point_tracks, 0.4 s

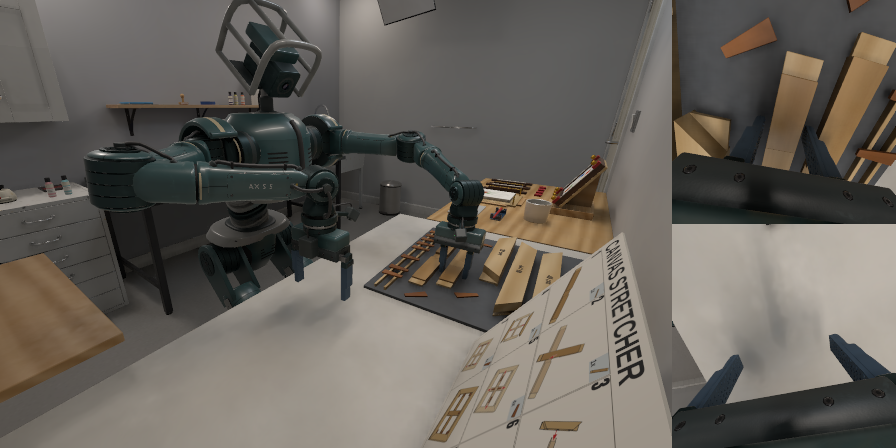R -30 122 643, 1 94 35, 81 20 -56, 110. L 307 121 819, -1 93 36, -82 -21 53, 48. Base. Camera 422, 0 -94 -35
0: (318.8, 228.1, 0.601)
1: (296.8, 273.5, 0.679)
2: (346.5, 293.0, 0.607)
10: (459.7, 226.7, 0.776)
11: (439.7, 265.7, 0.837)
12: (466.3, 273.3, 0.801)
base: (0.000, 0.000, 0.000)

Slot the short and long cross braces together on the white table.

10: (459.8, 226.7, 0.776)
11: (448.8, 268.3, 0.824)
12: (456.8, 270.5, 0.813)
